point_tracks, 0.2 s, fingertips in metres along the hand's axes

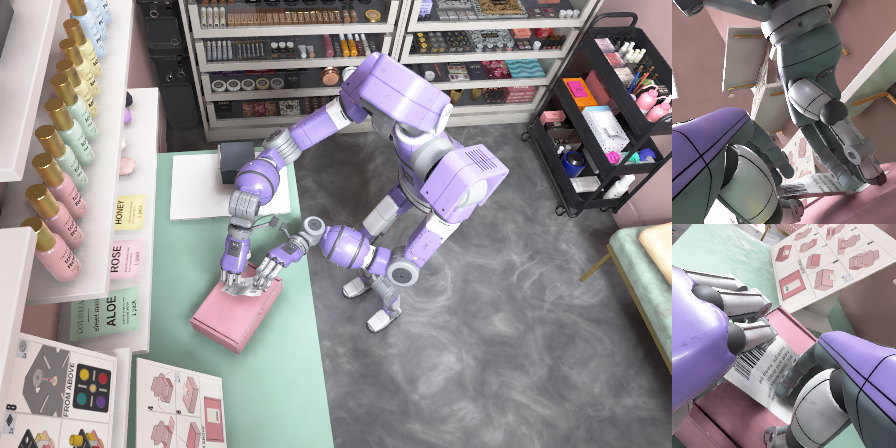R -268 144 1397, -9 54 84, -27 80 -54, 30, tips 15 24 124, 21 70 125, 4 69 125, -12 70 122. L -208 162 1365, -54 84 -2, 19 15 97, 22, tips 16 -27 124, 21 -64 125, 5 -64 125, -12 -65 122. Base. Camera 2180, 8 -53 -84
0: (236.5, 253.2, 1.297)
1: (243.2, 266.5, 1.411)
2: (236.5, 281.7, 1.384)
3 thumb: (0.015, 0.024, 0.124)
4 index: (0.021, 0.070, 0.125)
5 middle: (0.004, 0.069, 0.125)
6 ring: (-0.012, 0.070, 0.122)
10: (282.9, 245.1, 1.368)
11: (261.9, 282.2, 1.386)
12: (256.7, 281.7, 1.345)
13 thumb: (0.016, -0.027, 0.124)
14 index: (0.021, -0.064, 0.125)
15 middle: (0.005, -0.064, 0.125)
16 ring: (-0.012, -0.065, 0.122)
base: (0.000, 0.000, 0.000)

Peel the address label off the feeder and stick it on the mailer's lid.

0: (236.5, 254.6, 1.305)
1: (243.5, 267.0, 1.420)
2: (236.6, 282.9, 1.392)
3 thumb: (0.014, 0.024, 0.125)
4 index: (0.021, 0.069, 0.125)
5 middle: (0.004, 0.072, 0.126)
10: (282.7, 245.1, 1.368)
11: (260.7, 282.1, 1.378)
12: (257.4, 281.8, 1.352)
13 thumb: (0.016, -0.037, 0.122)
14 index: (0.021, -0.059, 0.124)
15 middle: (0.005, -0.061, 0.124)
16 ring: (-0.012, -0.060, 0.122)
